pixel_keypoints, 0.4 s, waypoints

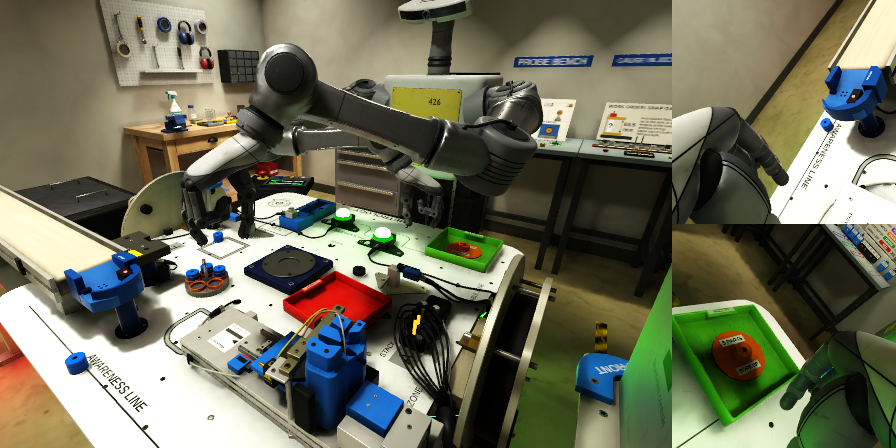R 213 -6 871, -2 94 34, 98 9 -19, 26, tips 14 22 134, 16 80 135, 7 47 80, -11 44 71. L -167 12 514, 1 92 40, 92 -17 37, 26, tips 14 -22 134, 16 -80 136, 7 -47 80, -11 -44 72. Base. Camera 450, 0 -92 -40

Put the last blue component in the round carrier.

R638433533623501533637500546t500501500i500500500m500500500r500500500 L376390499401508498372515501t501499500i500500500m500500500r499500500 B500500500
